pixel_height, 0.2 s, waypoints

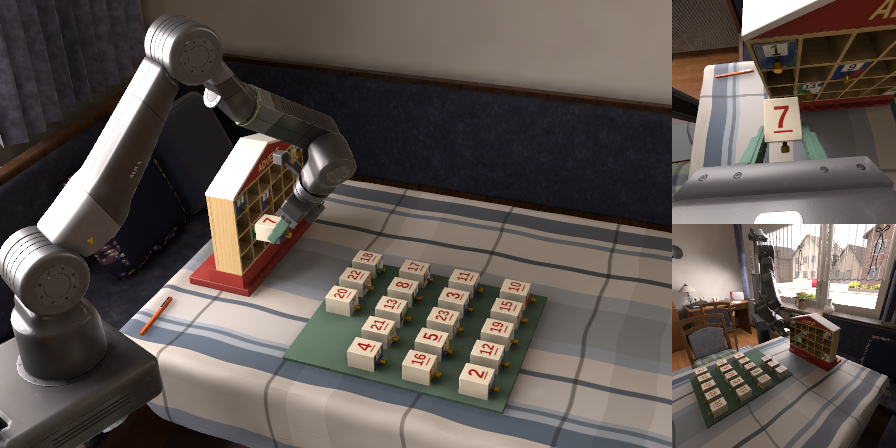R -162 963 1571, -53 82 23, 40 0 92, 45. Base. Camera 1134, -2 52 85, 100 5 0

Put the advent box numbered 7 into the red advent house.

R272228171500500500496 B500500500
